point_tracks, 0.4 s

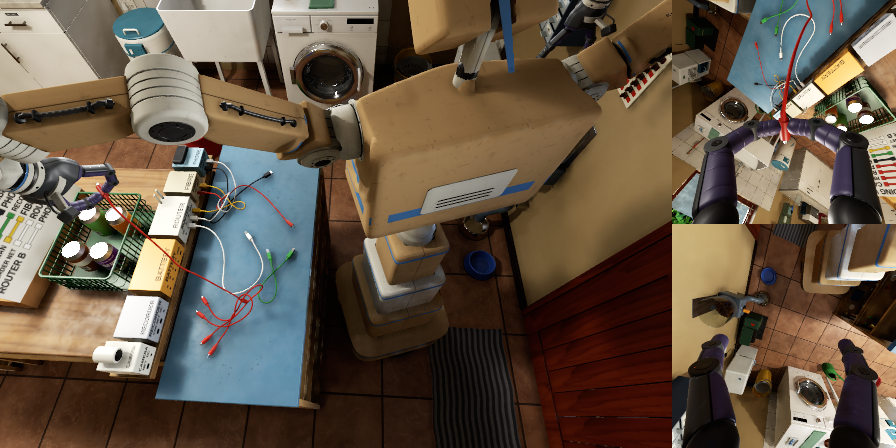R 613 -451 948, 3 48 88, -97 23 -9, 126, tips 0 -74 146, 0 74 147. L -442 -59 671, 14 9 99, -74 68 4, 5, tips 0 11 130, 0 -11 130. Base. Camera 1077, -3 -48 -88
0: (586.8, 13.0, 0.843)
1: (584.4, 52.5, 0.955)
2: (535.6, 62.4, 0.942)
3: (0.000, -0.074, 0.146)
4: (0.000, 0.074, 0.147)
10: (45.8, 179.0, 0.553)
11: (100.9, 197.1, 0.672)
12: (110.3, 188.1, 0.671)
13: (0.000, 0.011, 0.130)
14: (0.000, -0.011, 0.130)
base: (0.000, 0.000, 0.000)

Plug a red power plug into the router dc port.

0: (586.8, 12.9, 0.842)
1: (584.4, 52.4, 0.954)
2: (535.5, 62.3, 0.941)
10: (53.3, 181.2, 0.537)
11: (117.6, 202.8, 0.651)
12: (125.4, 196.8, 0.648)
13: (0.000, 0.005, 0.126)
14: (0.000, 0.000, 0.123)
